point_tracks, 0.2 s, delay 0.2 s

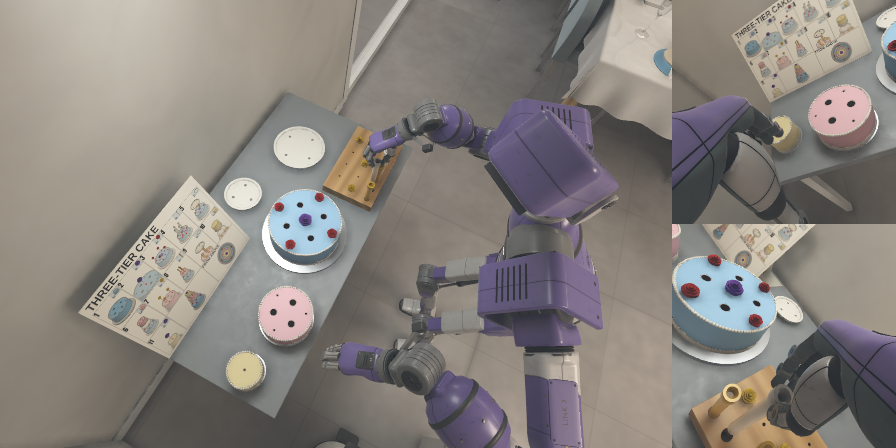R 128 -193 1198, -8 43 90, -100 1 -10, 15, tips 15 30 124, 24 61 125, 6 60 125, -10 40 62. L 39 308 879, -8 43 90, 98 22 -1, 96, tips 15 12 123, 21 -106 124, 4 -106 125, -13 -107 122. Base. Camera 1901, 8 -43 -90
0: (384.0, 136.3, 1.090)
1: (381.9, 160.8, 1.200)
2: (370.7, 160.7, 1.196)
3: (0.015, 0.030, 0.124)
4: (0.024, 0.061, 0.125)
5: (0.006, 0.060, 0.125)
6: (-0.010, 0.040, 0.062)
10: (359.4, 351.2, 0.771)
11: (376.8, 364.0, 0.878)
12: (327.1, 352.5, 0.880)
13: (0.015, 0.012, 0.123)
14: (0.021, -0.106, 0.124)
15: (0.004, -0.106, 0.125)
16: (-0.013, -0.107, 0.122)
base: (0.000, 0.000, 0.000)

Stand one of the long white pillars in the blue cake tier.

0: (356.0, 121.7, 1.045)
1: (354.1, 148.5, 1.154)
2: (347.3, 148.5, 1.152)
3: (0.017, 0.050, 0.118)
4: (0.022, 0.050, 0.122)
5: (0.006, 0.049, 0.121)
6: (-0.010, 0.040, 0.058)
10: (359.3, 351.2, 0.771)
11: (376.7, 364.0, 0.878)
12: (327.1, 352.4, 0.880)
